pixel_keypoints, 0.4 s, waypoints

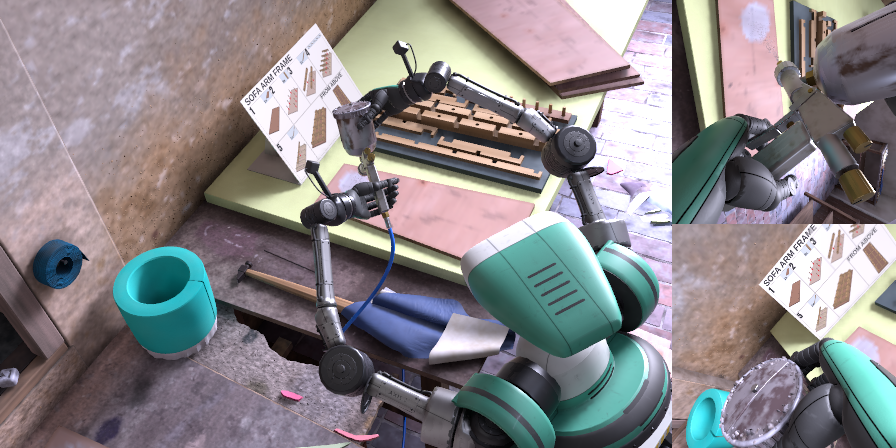R 40 -241 1683, -76 65 0, -27 -31 91, 76, tips 15 -14 122, 24 76 129, 4 78 126, -20 75 124, -39 66 112. L 129 -94 1631, 92 -36 12, 9 -10 -99, 31, tips 16 -40 124, 22 -103 124, 4 -70 123, -11 -45 114, -25 -48 104. Base. Camera 1445, -12 -69 -71

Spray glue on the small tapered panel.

R540309485507365488497356481t500529505i499484498m500487497r503488497l506492499 L493481487543450491540454483t503478492i500500500m500504499r500499502l504506496 B500500500
